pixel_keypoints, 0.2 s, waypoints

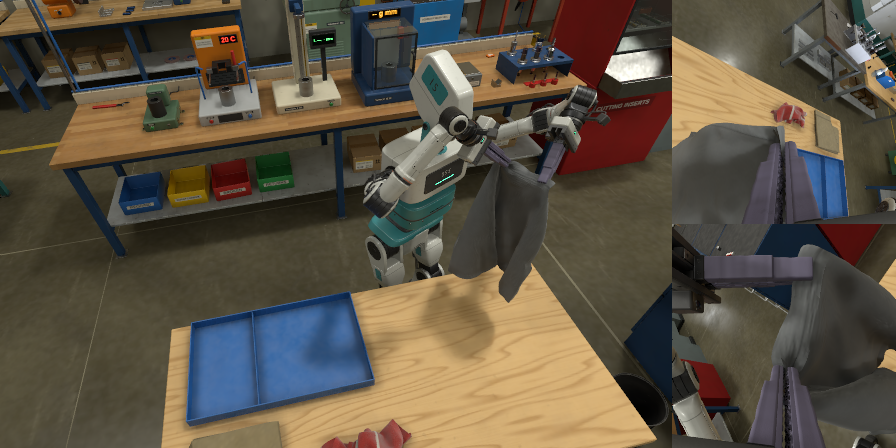R 509 -189 1242, 75 33 57, -48 86 14, 4. L 594 -126 1173, -42 91 -1, -64 -31 -71, 4. Base. Camera 1386, -4 -71 -70

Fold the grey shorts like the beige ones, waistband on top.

R644378499667401500665408499 L723376501705431503707434498 B500500442
